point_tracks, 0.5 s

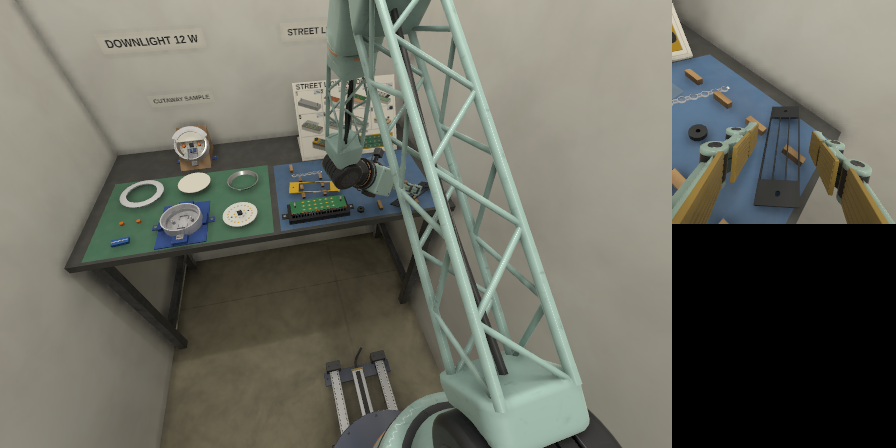R 248 -136 1046, 68 4 73, 65 42 -63, 74. Camera 755, 0 -67 -74
0: (386.1, 179.5, 0.958)
1: (394.8, 180.1, 1.075)
2: (416.1, 189.1, 1.016)

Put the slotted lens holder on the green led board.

0: (390.9, 182.8, 0.984)
1: (398.8, 183.0, 1.101)
2: (419.9, 192.0, 1.041)
